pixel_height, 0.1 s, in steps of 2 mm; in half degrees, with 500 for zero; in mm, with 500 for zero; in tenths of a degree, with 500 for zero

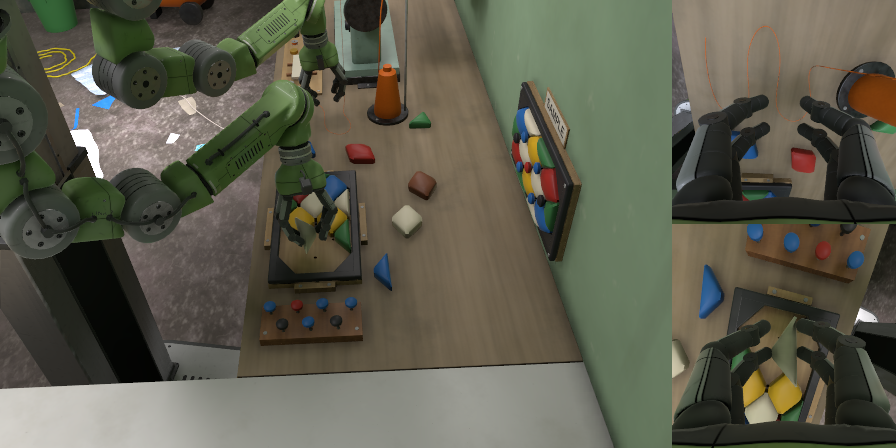R -105 833 881, 8 94 -32, -96 -2 -28, 27, tips 18 -22 146, 18 21 147, -18 22 147, -18 -22 147. L -81 836 1390, 7 100 7, 99 -8 15, 34, tips 18 25 146, 18 -25 147, -18 -25 147, -18 25 146. Base. Camera 1704, -4 68 73, 100 6 0

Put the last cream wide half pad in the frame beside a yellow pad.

R290224433496523499499t500500500i500500500m500498500r500504499 L324094434500500500499t500500500i500500500m500500500r500500500 B500500500
